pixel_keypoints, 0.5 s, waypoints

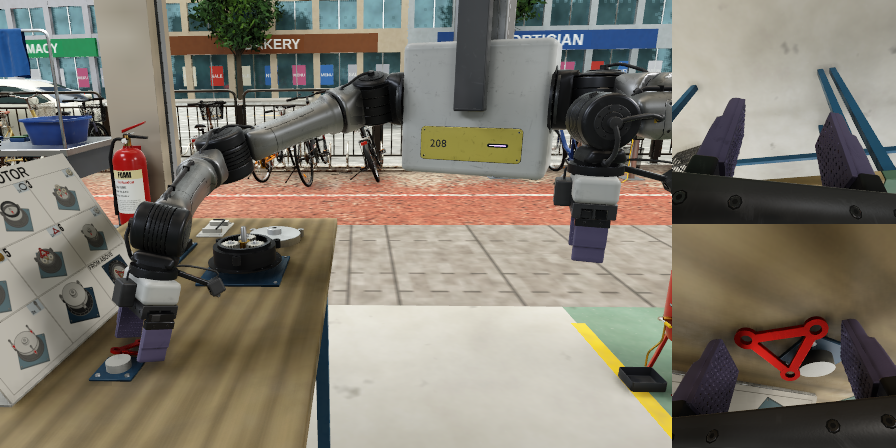R -295 176 769, -22 97 8, 65 20 -74, 85. L 352 30 719, 1 96 27, -36 26 -90, 60. Base. Camera 399, -1 -96 -27

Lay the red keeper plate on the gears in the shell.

R320562501295662490314691515 L757404500 B500500500
